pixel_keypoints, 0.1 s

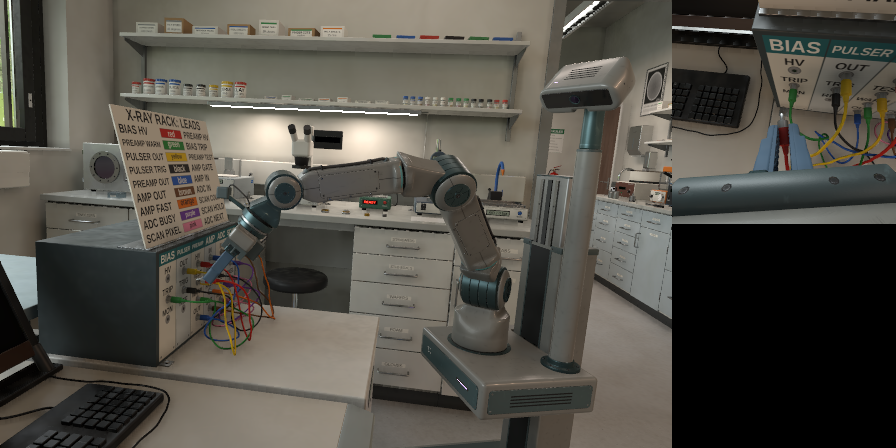R -248 102 921, -65 76 7, -7 -14 99, 11. Base. Camera 439, 6 -99 -15

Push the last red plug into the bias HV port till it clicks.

R394499489355567511359563499 B500500500
